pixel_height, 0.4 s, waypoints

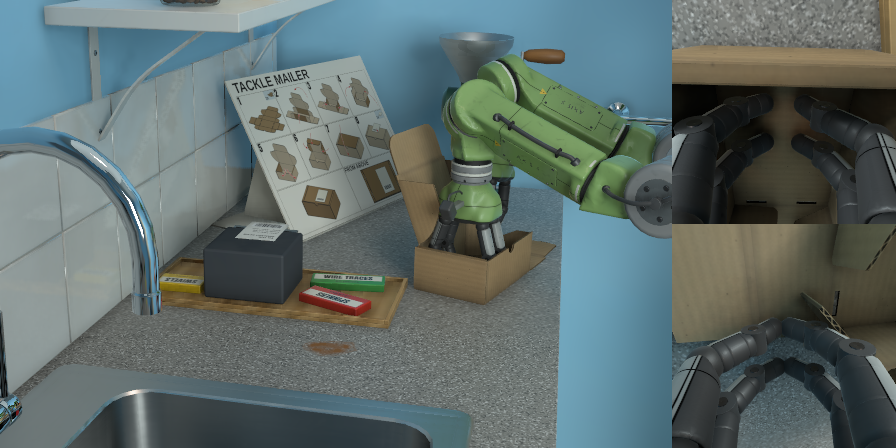R 248 501 1553, -13 98 -16, -52 -20 -83, 0, tips 19 -8 146, 18 5 146, -18 6 146, -18 -6 146. L 204 515 1381, 0 100 0, -84 0 54, 15, tips 18 15 146, 18 -16 147, -18 -16 147, -18 14 146. Base. Camera 532, 0 30 95, 100 -1 0

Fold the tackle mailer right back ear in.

R498242030491498515500t500503499i500496498m500496498r500504498 L465282005500500500499t500501501i500501502m500499501r500502500 B500500500
